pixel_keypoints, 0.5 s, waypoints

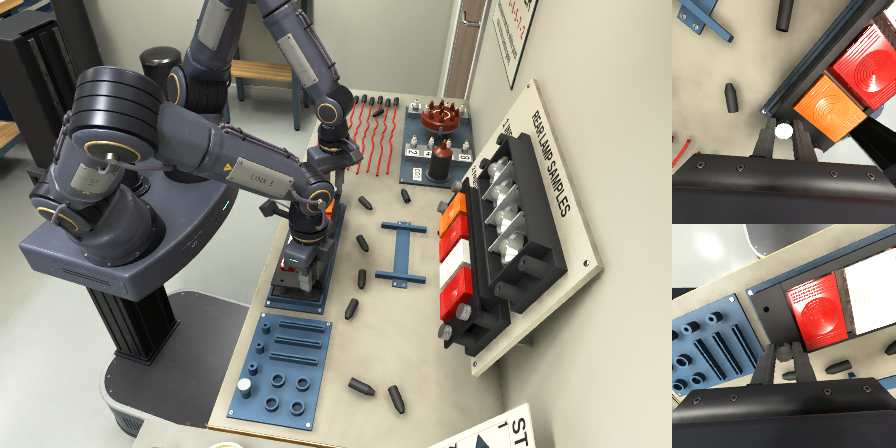R -51 108 927, -2 74 67, 42 -60 68, 22. L -8 -82 1137, -2 74 67, -89 29 -35, 21. Base. Camera 773, 2 -74 -67

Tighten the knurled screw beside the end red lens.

R472514500468581514478581485 L496384501492445511499449491 B500500500
